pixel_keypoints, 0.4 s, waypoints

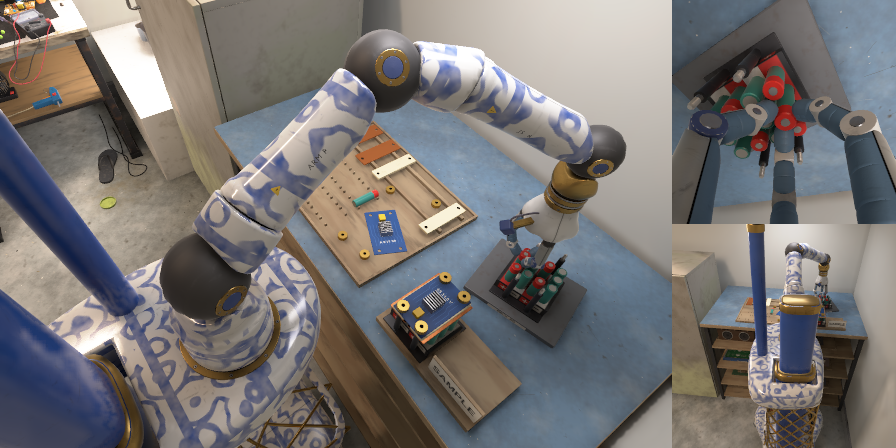R 356 57 783, -3 63 77, 20 -76 62, 14, tips 0 -14 147, 14 8 146, -12 7 146. Base. Camera 1597, 2 -61 -79

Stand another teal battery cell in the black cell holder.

R714483503688551508687538497t500505498i493496496m507496496 B500500500
